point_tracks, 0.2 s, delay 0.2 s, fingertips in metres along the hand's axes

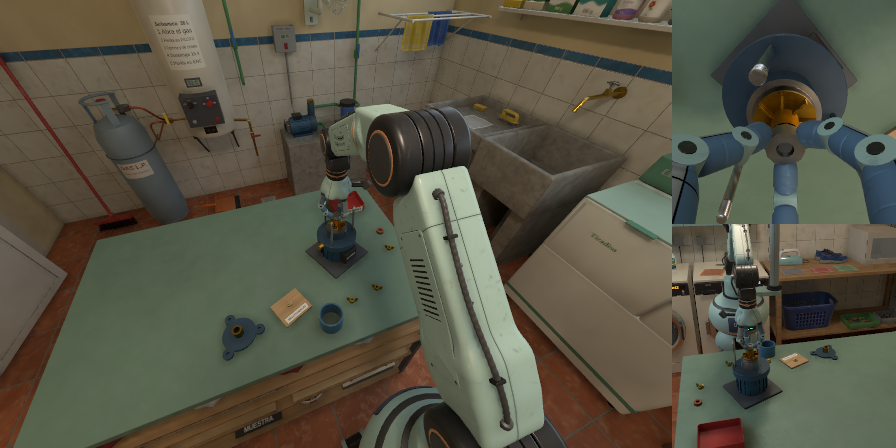R 2 -33 807, 0 70 71, -48 62 -61, 21, tips 0 -18 146, 16 9 147, -16 11 146. Base. Camera 1573, 0 -70 -71
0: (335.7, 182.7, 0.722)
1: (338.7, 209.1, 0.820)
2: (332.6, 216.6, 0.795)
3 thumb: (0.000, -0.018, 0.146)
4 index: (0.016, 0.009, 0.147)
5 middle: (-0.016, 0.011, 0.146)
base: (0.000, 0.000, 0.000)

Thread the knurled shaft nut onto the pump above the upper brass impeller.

0: (335.4, 183.0, 0.723)
1: (339.3, 212.6, 0.810)
2: (331.5, 213.5, 0.807)
3 thumb: (0.000, -0.006, 0.140)
4 index: (-0.002, 0.000, 0.137)
5 middle: (-0.001, 0.002, 0.138)
